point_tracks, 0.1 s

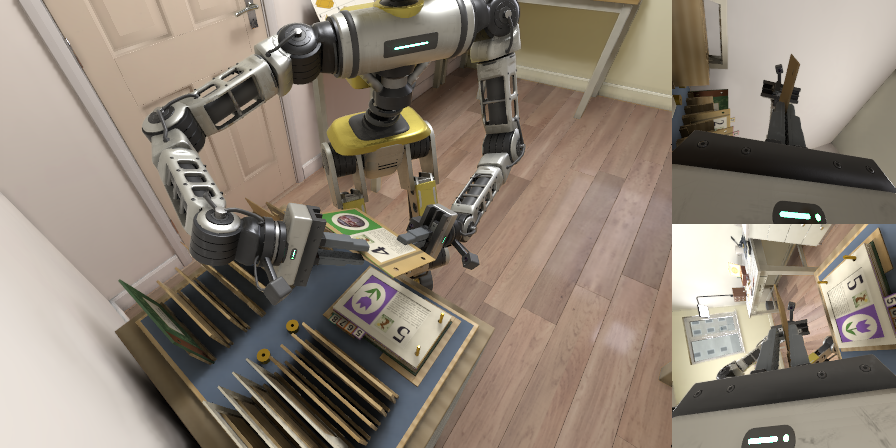R 33 43 538, 92 13 37, -29 86 42, 15. L 121 32 619, -69 13 -71, 28 -86 -43, 1. Base. Camera 642, -7 -70 -71
0: (280.5, 242.7, 0.494)
1: (360.2, 241.6, 0.531)
2: (353.2, 260.1, 0.546)
10: (436.0, 231.5, 0.705)
11: (405.2, 236.1, 0.615)
12: (400.8, 246.2, 0.624)
base: (0.000, 0.000, 0.000)

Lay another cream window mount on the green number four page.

0: (255.4, 241.3, 0.479)
1: (339.1, 241.8, 0.517)
2: (332.1, 261.2, 0.530)
10: (437.3, 233.2, 0.707)
11: (406.4, 241.5, 0.619)
12: (402.6, 250.9, 0.628)
